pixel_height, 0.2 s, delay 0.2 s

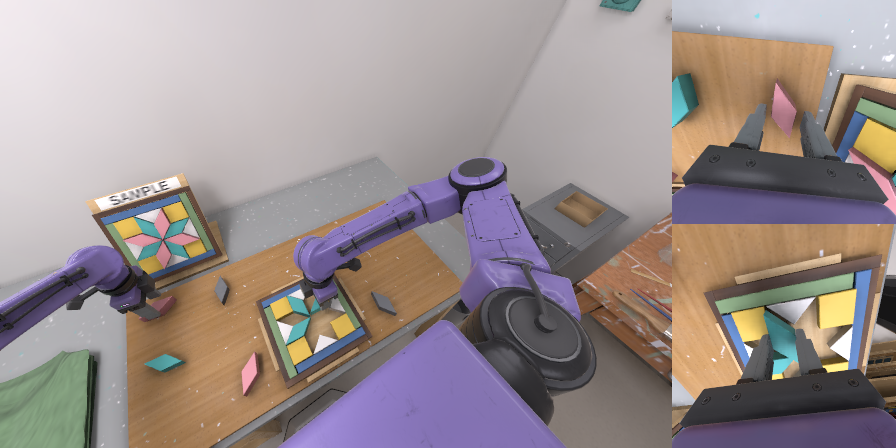R -38 645 275, 0 100 0, 48 0 -88, 33. L -492 659 264, 0 100 0, -39 0 92, 49. Base. Camera 719, 0 77 64, 100 0 0

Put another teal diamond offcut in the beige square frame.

R322300052500500500490 L153305053500500500500 B500500500
